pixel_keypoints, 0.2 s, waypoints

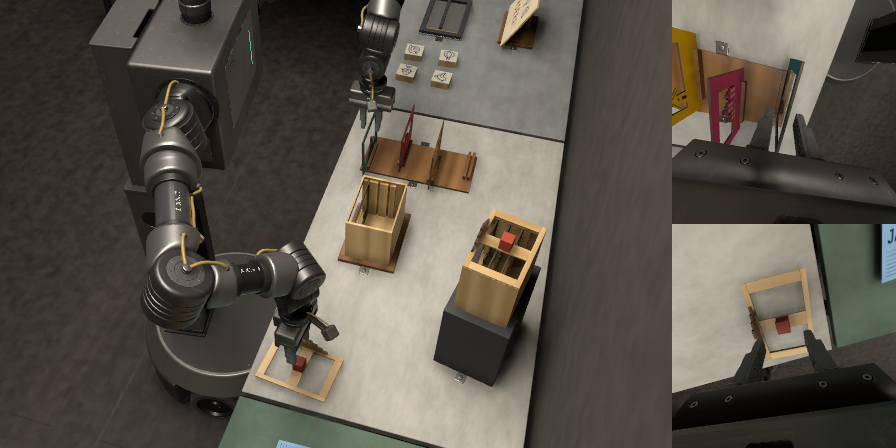R -80 258 1528, -1 65 76, -38 70 -60, 54. L 92 -262 1929, 0 65 76, -96 -22 18, 27. Camera 1428, 0 -65 -76

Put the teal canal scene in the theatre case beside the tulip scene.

R460635500 L536298500530350499537352501
